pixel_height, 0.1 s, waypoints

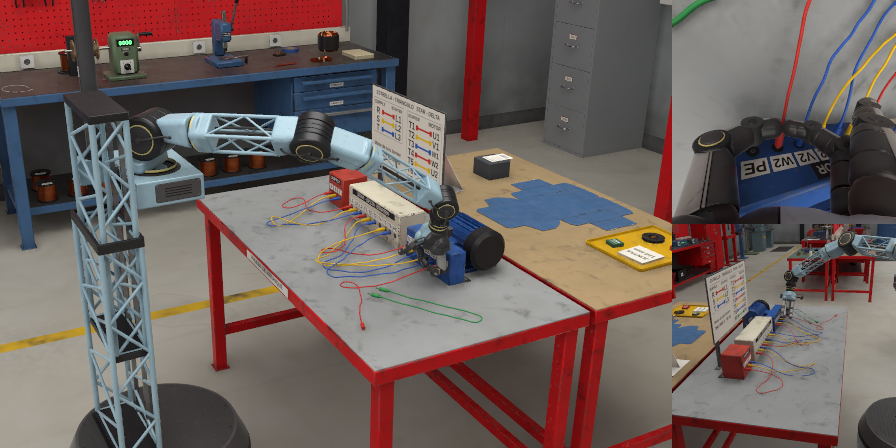R 296 1173 2513, -11 94 34, -53 -34 78, 0, tips 0 -14 159, 30 102 174, 0 8 160, -30 95 176. Camera 1222, 0 38 93, 100 0 0

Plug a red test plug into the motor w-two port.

R427266051499500500500t500509494i500505496m500487492r500501499
